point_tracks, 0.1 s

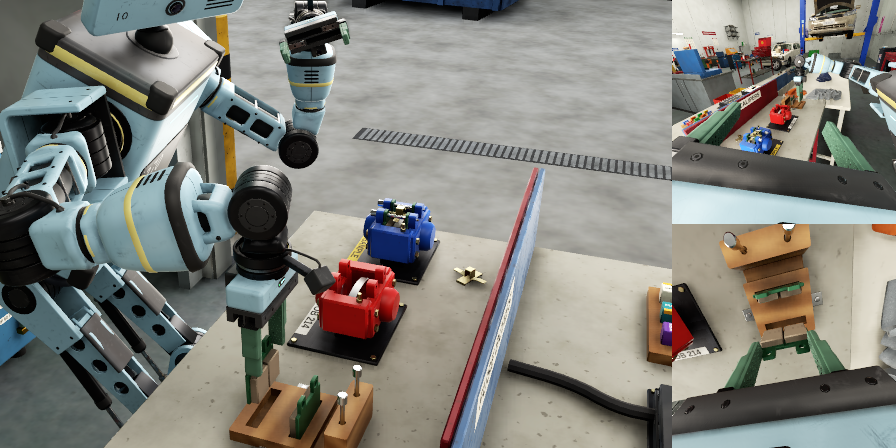R -90 161 972, -1 89 45, -34 42 -84, 61. L -40 -344 1484, 8 51 -85, -95 29 9, 110. Base. Camera 1573, 0 -89 -45
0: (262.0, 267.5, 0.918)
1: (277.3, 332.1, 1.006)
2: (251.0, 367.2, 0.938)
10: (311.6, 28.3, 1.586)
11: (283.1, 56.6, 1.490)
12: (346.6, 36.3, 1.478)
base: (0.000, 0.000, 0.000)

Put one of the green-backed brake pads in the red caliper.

0: (275.1, 223.8, 0.924)
1: (288.1, 294.3, 1.007)
2: (266.3, 321.8, 0.948)
10: (311.7, 28.7, 1.587)
11: (283.2, 56.9, 1.490)
12: (346.7, 36.7, 1.479)
